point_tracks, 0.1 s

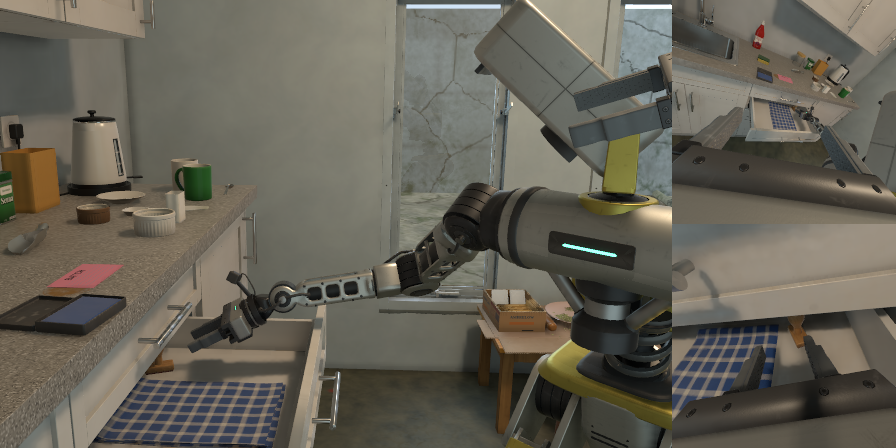R -298 247 1296, -90 44 0, -13 -25 96, 54. L 249 -109 606, -85 21 48, 36 -43 83, 110. Camera 613, 1 -97 -22
0: (245.6, 313.8, 1.296)
1: (193.5, 346.4, 1.260)
2: (196.7, 331.3, 1.331)
10: (724.4, 74.4, 0.548)
11: (586.3, 96.9, 0.660)
12: (583.3, 134.3, 0.552)

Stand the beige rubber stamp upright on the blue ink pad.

0: (245.0, 313.3, 1.304)
1: (193.0, 345.4, 1.267)
2: (196.0, 330.5, 1.338)
10: (724.5, 74.3, 0.548)
11: (586.4, 96.9, 0.660)
12: (583.4, 134.2, 0.552)
